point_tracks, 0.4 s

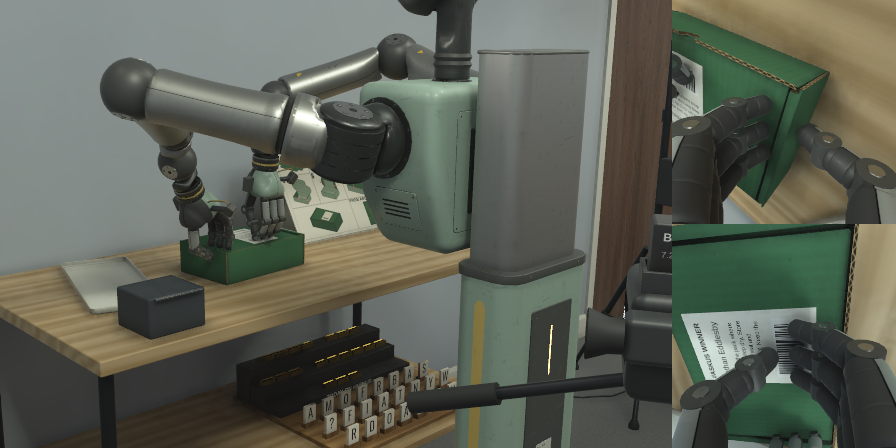R -174 15 1955, -11 94 31, 74 29 -61, 8, tips 0 -14 145, 23 12 147, 0 12 147, -23 12 147. L -263 51 1850, 22 75 62, -45 64 -62, 22, tips 0 21 145, 23 -19 147, 0 -19 147, -23 -19 146. Base. Camera 1302, 1 -97 -22
0: (262.9, 178.6, 1.918)
1: (254.1, 227.6, 1.963)
2: (262.5, 231.2, 1.946)
3: (0.000, -0.014, 0.145)
4: (0.023, 0.012, 0.147)
5: (0.000, 0.012, 0.147)
6: (-0.023, 0.012, 0.147)
10: (194.7, 204.0, 1.775)
11: (207.4, 253.2, 1.837)
12: (217.9, 240.3, 1.863)
13: (0.000, 0.021, 0.145)
14: (0.023, -0.019, 0.147)
15: (0.000, -0.019, 0.147)
16: (-0.023, -0.019, 0.146)
base: (0.000, 0.000, 0.000)

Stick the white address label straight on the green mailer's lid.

0: (250.4, 180.1, 1.934)
1: (241.1, 228.3, 1.981)
2: (251.9, 232.8, 1.959)
4: (0.023, 0.020, 0.150)
5: (0.000, 0.020, 0.150)
6: (-0.023, 0.019, 0.149)
10: (194.9, 209.4, 1.781)
11: (207.4, 258.9, 1.840)
12: (217.5, 246.7, 1.866)
13: (0.000, 0.020, 0.145)
14: (0.023, -0.018, 0.147)
15: (0.000, -0.017, 0.147)
16: (-0.023, -0.020, 0.148)
base: (0.000, 0.000, -0.001)
